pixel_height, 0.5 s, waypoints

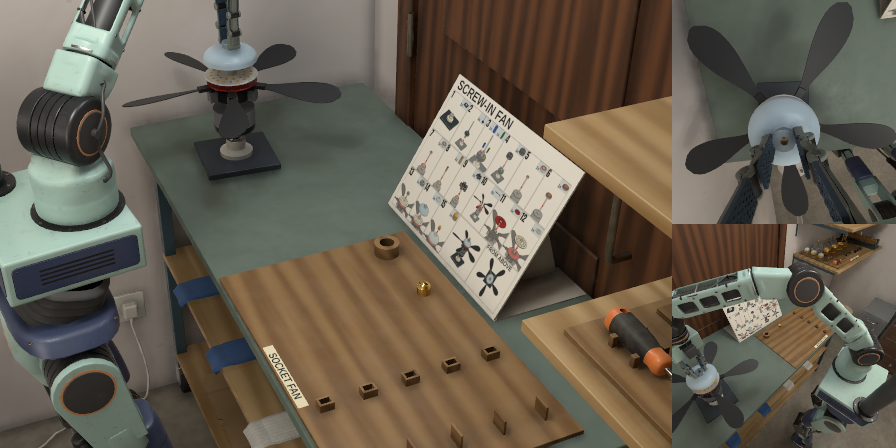R -227 831 1993, 0 100 0, 52 0 -85, 29. Base. Camera 1122, 0 54 84, 100 1 0

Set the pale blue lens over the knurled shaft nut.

R228040279500500500471 B500500500
